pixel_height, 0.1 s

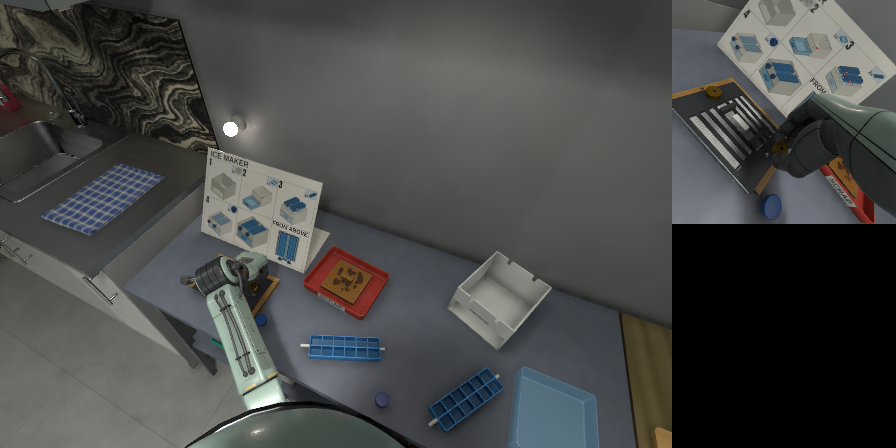R -243 800 503, 0 100 0, 19 0 98, 18, tips 20 37 148, 31 74 150, 8 75 150, -14 51 67. Base. Head -18 47. Camera 881, 0 73 68, 100 0 0

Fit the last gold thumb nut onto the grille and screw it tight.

R250284079500500500485t502515496i499492498m500492497r500499501 B500500500 E501500
